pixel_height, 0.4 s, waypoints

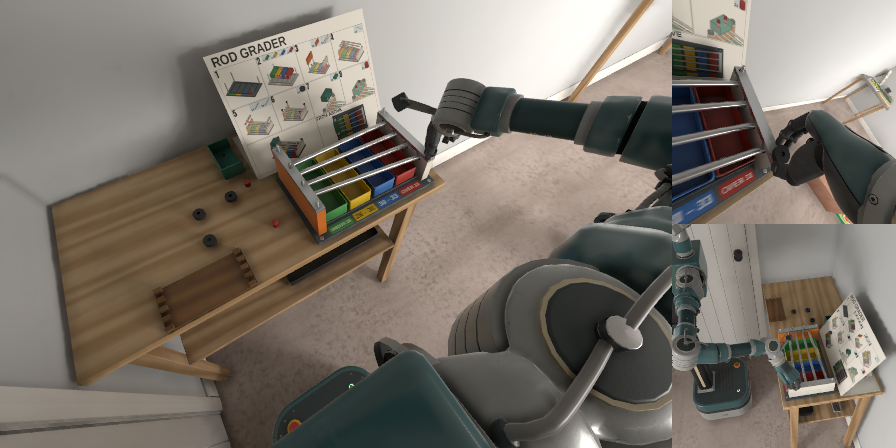R 226 517 526, 0 100 0, 33 0 95, 24, tips 15 26 125, 24 64 125, 6 66 126, -10 40 66, -21 39 59. Base. Head -32 59. Camera 628, 0 85 52, 100 0 0

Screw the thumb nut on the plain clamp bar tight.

R429148111500504501484t501511497i499498499m500496498r500500497l501500497 B500500500
